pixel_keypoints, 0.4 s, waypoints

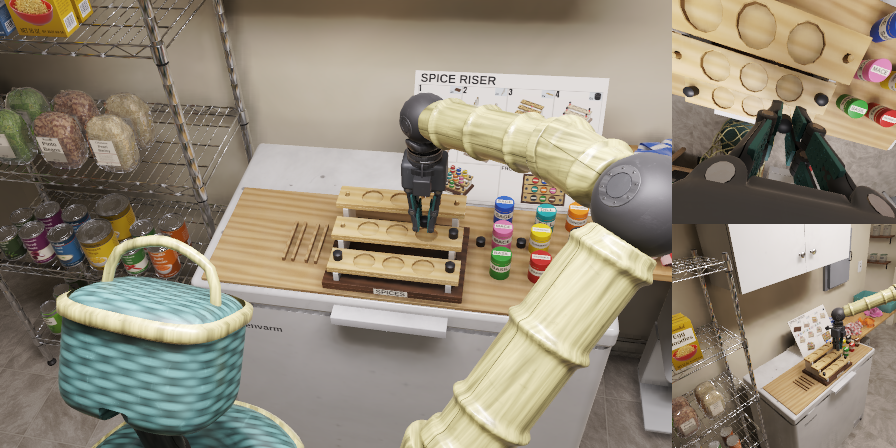R 173 -13 1310, 9 73 68, 97 9 -22, 15. Camera 1077, -8 -73 -68

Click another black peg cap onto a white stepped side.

R507397546504466543518468545
